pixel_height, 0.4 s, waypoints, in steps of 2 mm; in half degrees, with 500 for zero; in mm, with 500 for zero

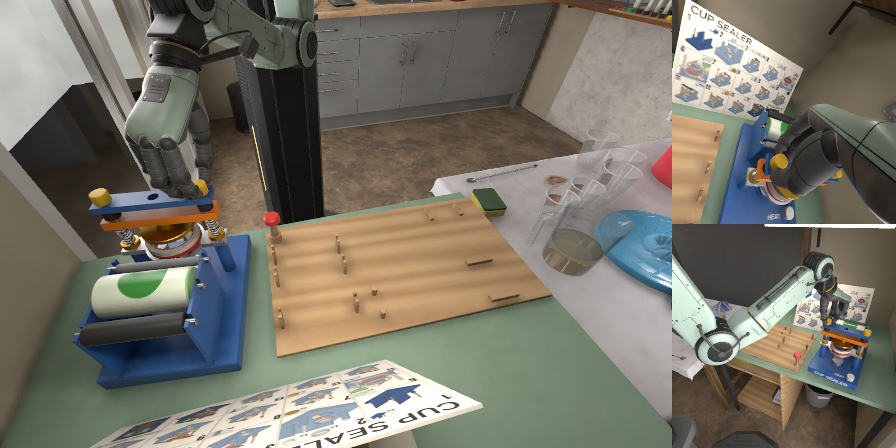R -229 296 409, 0 100 0, -26 0 -96, 20, tips 20 34 148, 31 74 150, 8 72 150, -13 49 80. Camera 1328, -1 69 72, 100 1 0

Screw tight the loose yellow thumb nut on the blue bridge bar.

R195181516500501500481t502523494i498487497m499491495r500500495
